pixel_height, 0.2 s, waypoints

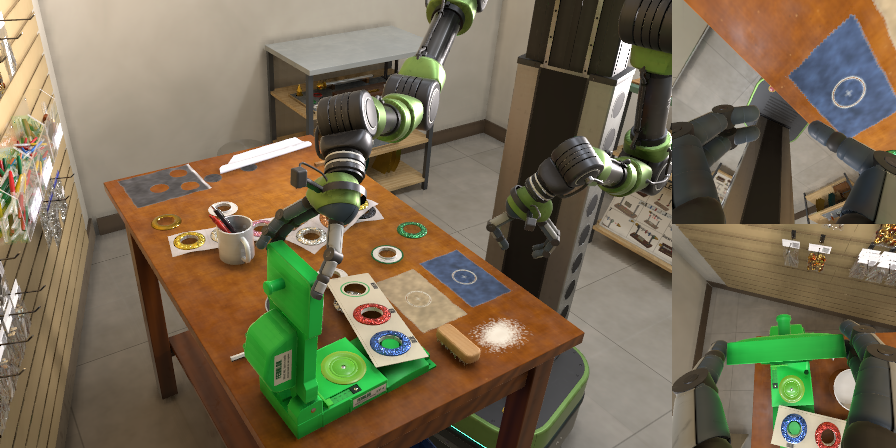R -58 531 742, -53 76 -37, -57 1 82, 123, tips 0 -72 145, 12 68 147, -12 69 146. L 397 747 1093, 0 100 0, -95 0 31, 47, tips 0 33 130, 12 -32 131, -12 -32 131. Base. Camera 827, 1 53 85, 100 -1 0

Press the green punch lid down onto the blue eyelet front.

R325256284499500501485t500509502i500494502m500492502 L519251080500500500499t500499500i500501500m500500500 B500500500
